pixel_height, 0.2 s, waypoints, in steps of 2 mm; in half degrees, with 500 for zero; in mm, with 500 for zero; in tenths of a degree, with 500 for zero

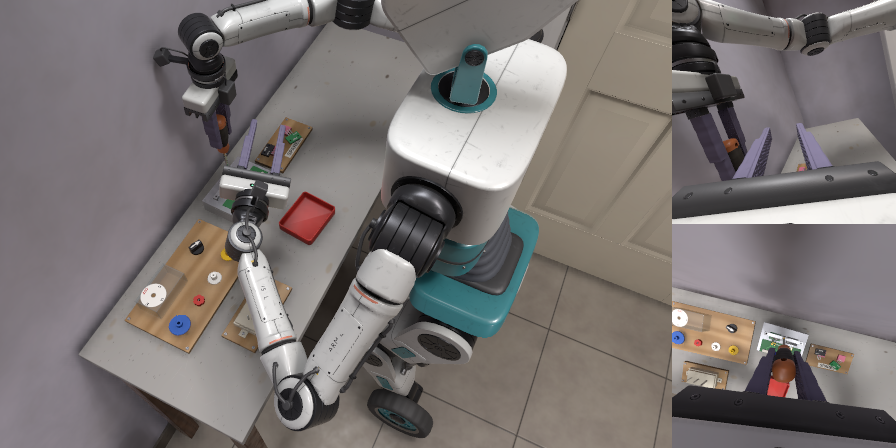R -248 899 782, -5 100 2, 35 0 94, 33. L -145 868 769, 11 -5 99, 98 20 -10, 46. Base. Camera 1887, -1 85 53, 100 1 0

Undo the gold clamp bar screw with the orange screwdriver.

R220135492503446499468 L266129509500500500500
